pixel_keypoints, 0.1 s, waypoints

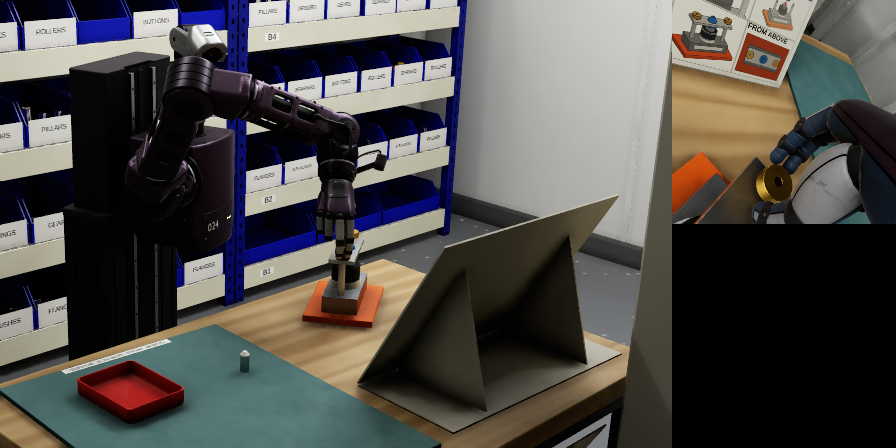R 12 42 1892, -4 95 31, 2 31 -95, 31, tips 12 18 105, 20 61 106, 6 61 105, -8 34 55, -18 33 50. Base. Camera 759, 4 -95 -31

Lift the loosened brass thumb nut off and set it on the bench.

R508434500505530497505541503t500506500i500493500m500495500r500500498l501500499 B500500500
